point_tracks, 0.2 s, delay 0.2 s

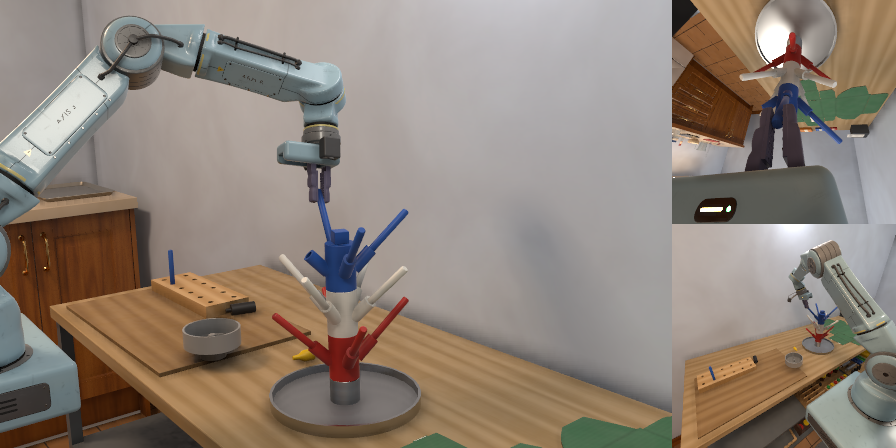R -24 -49 1243, 2 98 -18, 88 7 47, 10. Base. Camera 521, -3 -98 -20
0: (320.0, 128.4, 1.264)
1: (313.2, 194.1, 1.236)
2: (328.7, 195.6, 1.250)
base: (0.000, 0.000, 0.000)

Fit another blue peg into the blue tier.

0: (323.3, 135.8, 1.246)
1: (319.1, 202.9, 1.222)
2: (329.7, 203.8, 1.231)
